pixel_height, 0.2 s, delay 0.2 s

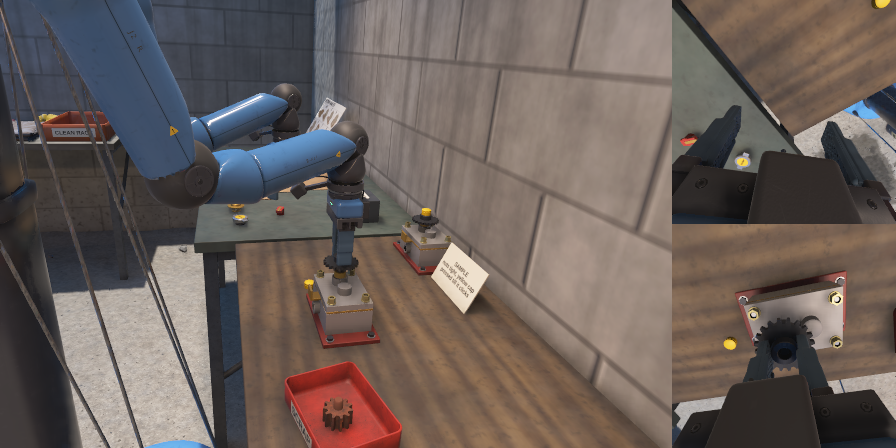R 29 383 829, 0 100 0, 22 0 -97, 29. L -113 347 1131, 0 100 0, -53 0 -85, 94. Base. Camera 517, 2 36 93, 100 -4 0

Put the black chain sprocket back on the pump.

R340258125500500500471 L285189171 B500500500
